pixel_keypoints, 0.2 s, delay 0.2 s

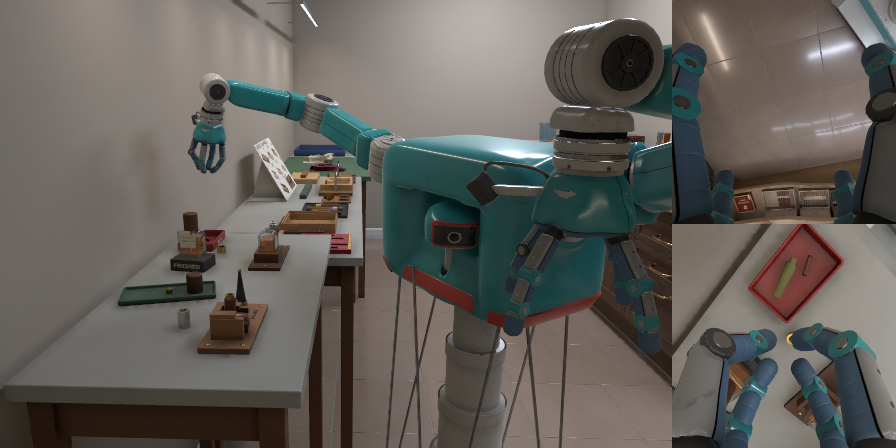R -351 -153 1467, -20 90 39, 97 23 -3, 20, tips 0 -17 123, 17 0 123, 0 17 123, -16 0 123. L 217 77 497, 0 97 24, -46 -22 86, 126, tips 0 73 123, 73 0 123, 0 -73 123, -73 0 123. Base. Camera 441, 0 -97 -24

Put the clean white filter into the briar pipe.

R377353433365421431381424435t500501500i500500500m500500500r500500500 L749430500 B500500500
